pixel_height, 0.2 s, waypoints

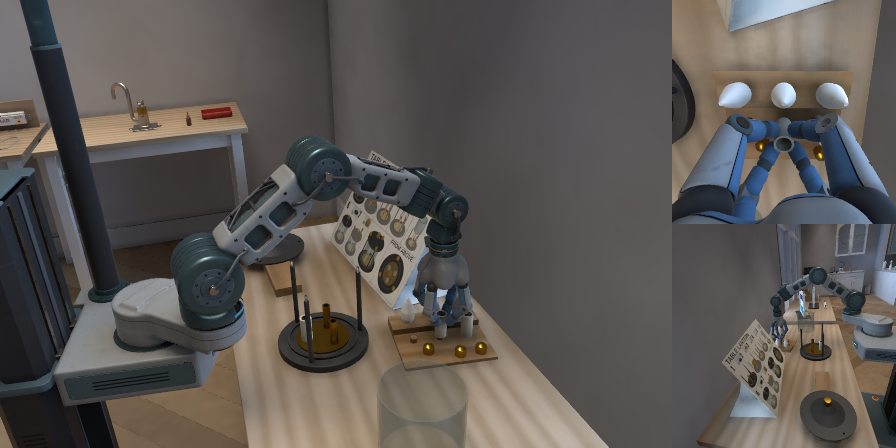R 193 716 1022, 0 100 0, 80 0 -60, 21, tips 0 -20 156, 20 0 156, 0 20 156, -20 0 156. Base. Camera 785, -2 43 90, 100 5 0

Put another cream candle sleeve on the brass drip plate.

R440301104500500500484t500508497i488500495m500487493r512500495 B500500500
